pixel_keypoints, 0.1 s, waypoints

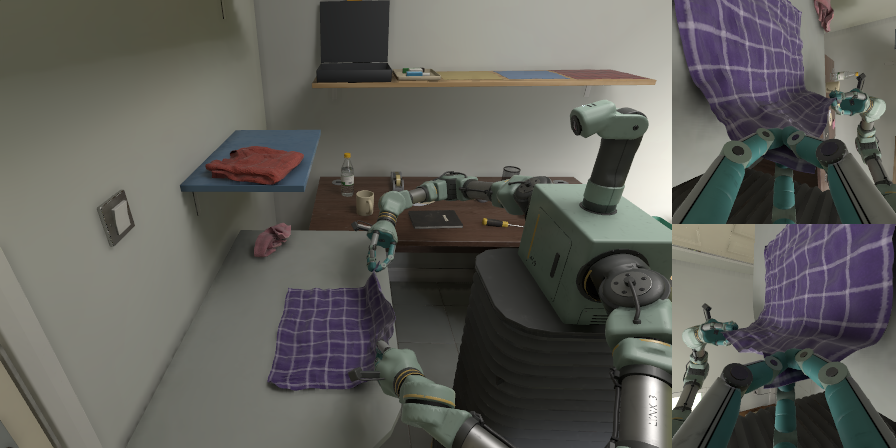R 111 122 1135, -30 80 -53, 45 60 66, 0, tips 0 -3 147, 7 4 149, -8 7 148. L 101 282 845, -19 -3 98, -41 -91 -11, 0, tips 0 5 149, 3 -5 148, -10 -6 148. Base. Camera 1543, -2 -88 -48

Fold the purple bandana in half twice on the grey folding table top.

R547510499533552488541568510t500526482i467480470m532479472 L566724499541672497552707502t500471480i469521470m532519473 B514500500
